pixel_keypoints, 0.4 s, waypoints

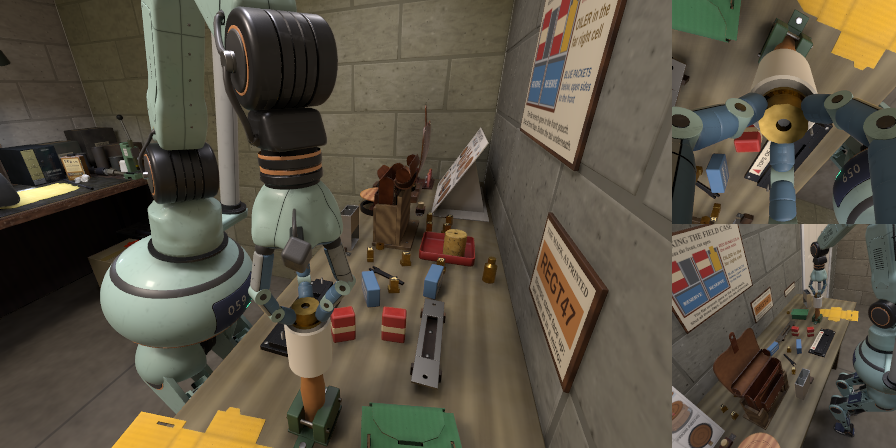R -36 94 357, 4 92 40, -92 -12 37, 27, tips 0 -21 147, 18 11 146, -20 10 146. Base. Camera 430, -3 -92 -40

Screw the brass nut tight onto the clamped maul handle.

R459473502479625500458610504t500516493i481491490m518488490 B500500500
